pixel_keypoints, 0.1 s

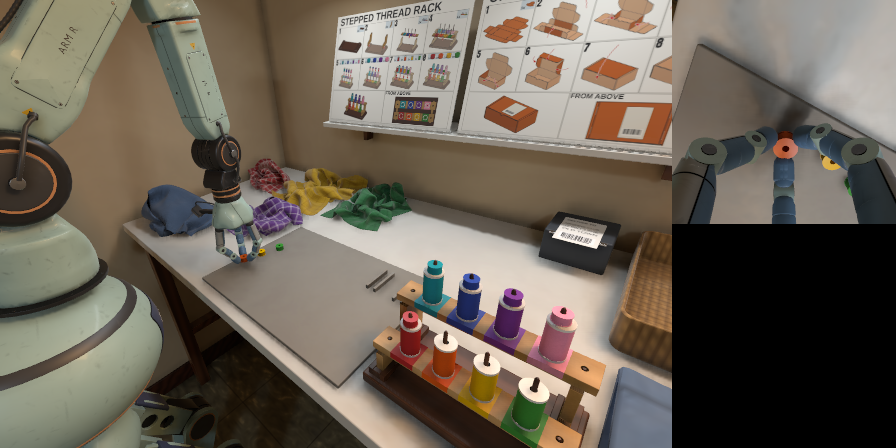R -226 75 797, 8 89 46, 69 -38 62, 18, tips 0 -15 147, 15 9 147, -16 9 147. Base. Camera 1228, -8 -89 -46

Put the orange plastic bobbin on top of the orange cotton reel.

R398468463406541472413535459t500508495i490494493m510494494 B500500500
